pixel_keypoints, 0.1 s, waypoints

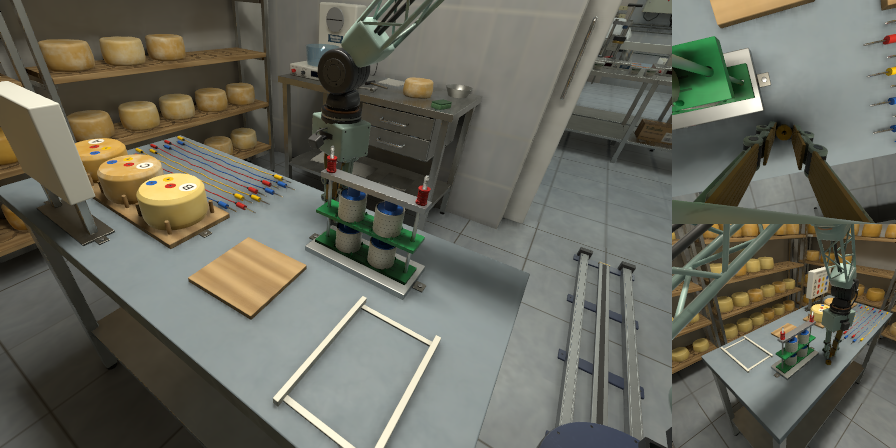R -2 -39 888, -6 82 57, -58 -49 65, 33. Base. Camera 496, 6 -82 -56

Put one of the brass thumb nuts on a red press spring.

R501413499503481502493469495 B500500500
